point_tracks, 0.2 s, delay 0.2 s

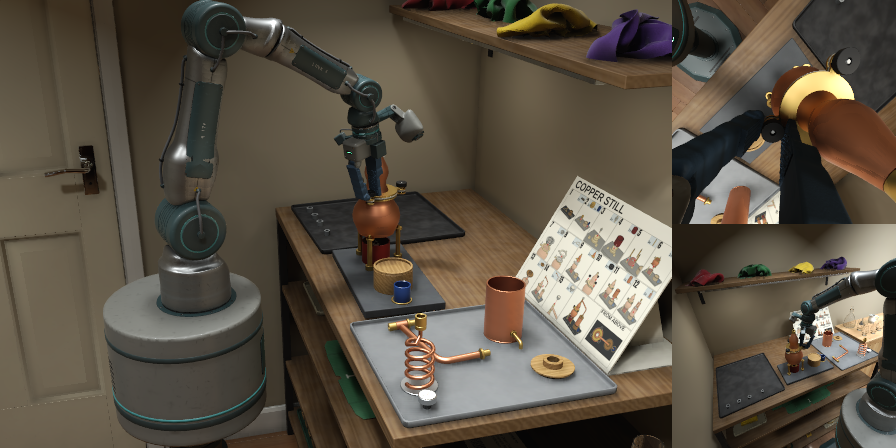R 90 -79 1868, 14 87 47, 72 -42 56, 26. Base. Camera 825, -2 -93 -36
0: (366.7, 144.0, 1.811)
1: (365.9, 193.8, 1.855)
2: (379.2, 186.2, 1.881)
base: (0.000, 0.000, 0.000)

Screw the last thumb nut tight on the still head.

0: (365.2, 143.1, 1.816)
1: (366.7, 192.2, 1.861)
2: (381.9, 189.5, 1.857)
